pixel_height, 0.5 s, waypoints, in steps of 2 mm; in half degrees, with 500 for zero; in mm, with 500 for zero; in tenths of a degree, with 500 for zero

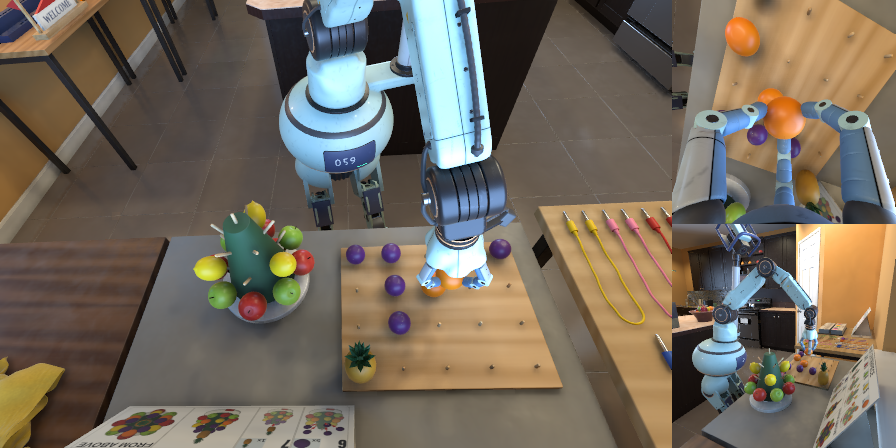R 171 537 284, 16 98 9, -10 11 -99, 43, tips 0 -30 146, 26 15 146, -25 15 146. Base. Camera 1426, -6 80 60, 100 7 0

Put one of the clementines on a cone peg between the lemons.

R341282462529544524485t500515494i481488491m520487491 B500500500
